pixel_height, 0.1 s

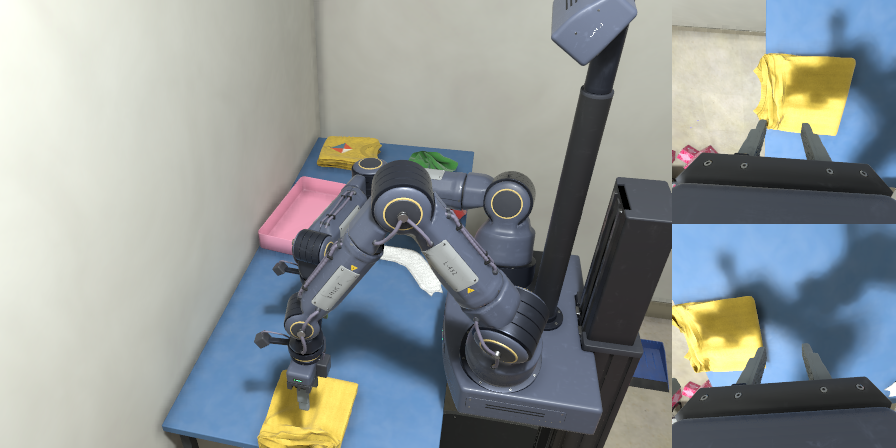R -71 1021 970, 1 100 -2, 26 2 96, 50. L -88 1011 765, -2 100 -1, 26 2 96, 49. Base. Camera 1159, -2 60 80, 100 3 0

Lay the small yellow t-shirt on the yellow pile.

R303324125494500497500 L326392136496501505500 B500500500
